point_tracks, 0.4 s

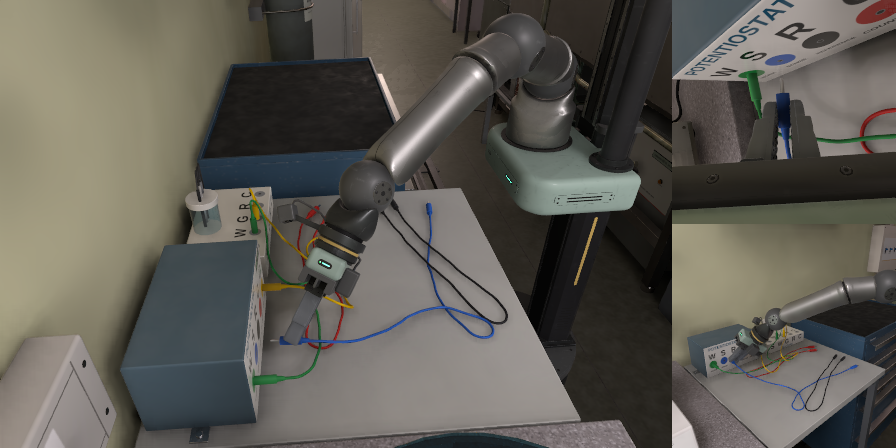R -56 150 687, -44 90 -3, 9 7 99, 10. Camera 587, -3 -82 -57
0: (332.8, 254.1, 0.690)
1: (292.1, 334.2, 0.672)
2: (295.9, 331.0, 0.702)

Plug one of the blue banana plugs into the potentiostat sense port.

0: (320.9, 263.1, 0.708)
1: (284.8, 343.2, 0.683)
2: (285.9, 341.6, 0.703)
